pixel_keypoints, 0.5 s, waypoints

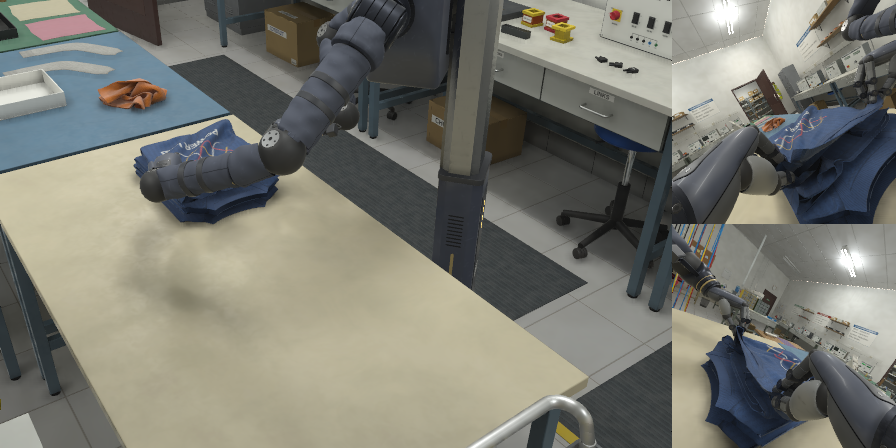R -172 -176 1915, -56 76 33, -83 -52 -19, 0, tips 16 37 126, 23 52 126, 4 53 126, -12 47 122, -28 49 109. L -374 -102 1796, 7 39 92, 21 89 -40, 0, tips 15 -39 126, 17 -54 126, 5 -51 128, -13 -47 122, -28 -49 109. Base. Camera 1783, 0 -84 -54

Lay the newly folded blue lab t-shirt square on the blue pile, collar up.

R458342501437401501430395501t502533485i496482492m501491495r500501500l500501500 L333403500347442500346432500t504467485i502519493m500512494r500499500l500500500 B500500500
